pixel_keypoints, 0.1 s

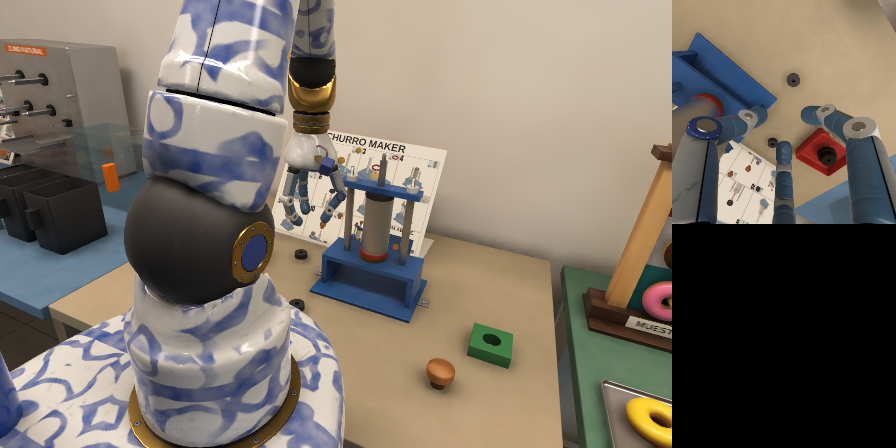R -47 -19 720, -5 90 43, -98 -13 16, 40, tips 0 -28 147, 24 14 147, -24 14 146. Base. Camera 511, 5 -90 -44

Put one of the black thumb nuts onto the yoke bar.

R465439532482532533448527529t500500500i500500500m500500500 B500500500
